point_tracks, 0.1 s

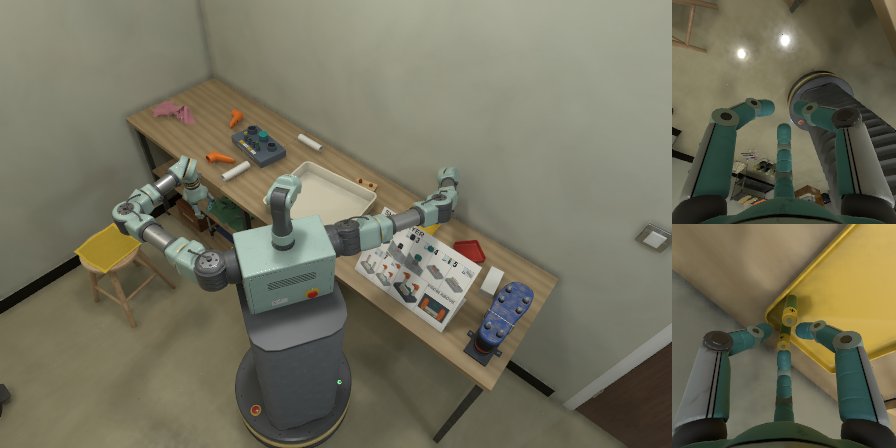R 471 -57 1920, 4 57 82, -92 -29 25, 32, tips 0 -24 146, 21 12 146, -21 12 146. L -548 -51 1730, 2 66 75, 85 -41 34, 26, tips 0 21 146, 18 -10 147, -18 -10 147. Base. Camera 1429, 5 -66 -75
0: (442.7, 194.0, 1.822)
1: (444.0, 212.2, 1.913)
2: (432.7, 208.9, 1.926)
3: (0.000, -0.024, 0.146)
4: (0.021, 0.012, 0.146)
5: (-0.021, 0.012, 0.146)
10: (193.7, 189.6, 1.639)
11: (207.0, 208.3, 1.737)
12: (196.3, 212.9, 1.722)
13: (0.000, 0.021, 0.146)
14: (0.018, -0.010, 0.147)
15: (-0.018, -0.010, 0.147)
base: (0.000, 0.000, 0.000)

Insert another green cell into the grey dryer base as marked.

0: (442.7, 193.9, 1.822)
1: (443.2, 212.0, 1.914)
2: (433.5, 209.1, 1.925)
3: (0.000, -0.020, 0.146)
4: (0.018, 0.011, 0.146)
5: (-0.017, 0.010, 0.146)
10: (193.7, 189.6, 1.639)
11: (207.0, 208.3, 1.737)
12: (196.3, 212.8, 1.722)
14: (0.019, -0.011, 0.147)
15: (-0.019, -0.011, 0.147)
